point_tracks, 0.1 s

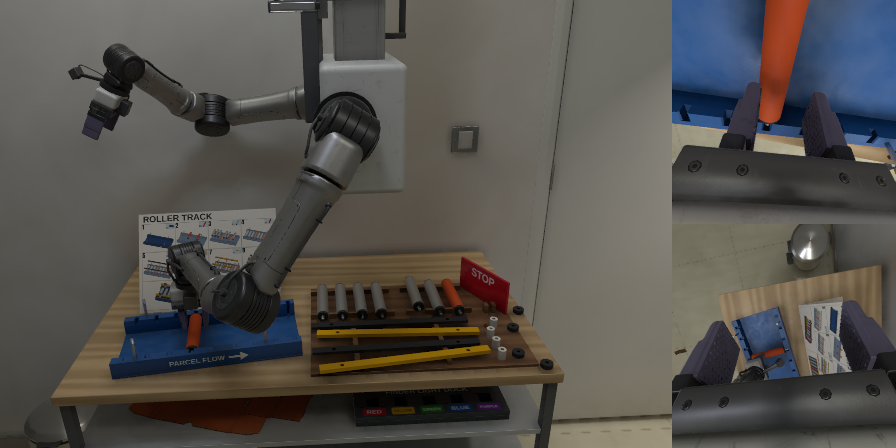R -584 -238 1349, -48 82 31, -3 -37 93, 94. L -351 240 1364, 2 93 38, 98 -8 15, 40. Base. Camera 810, -3 -93 -37
0: (115.5, 82.8, 1.311)
1: (89.6, 131.7, 1.296)
2: (106.6, 122.1, 1.402)
10: (188.5, 276.5, 1.319)
11: (206.6, 317.9, 1.369)
12: (181.8, 320.5, 1.359)
base: (0.000, 0.000, 0.000)

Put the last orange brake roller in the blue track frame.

0: (115.7, 82.9, 1.311)
1: (89.9, 131.8, 1.296)
2: (106.8, 122.2, 1.402)
10: (205.2, 272.5, 1.325)
11: (223.1, 313.9, 1.374)
12: (198.5, 316.5, 1.366)
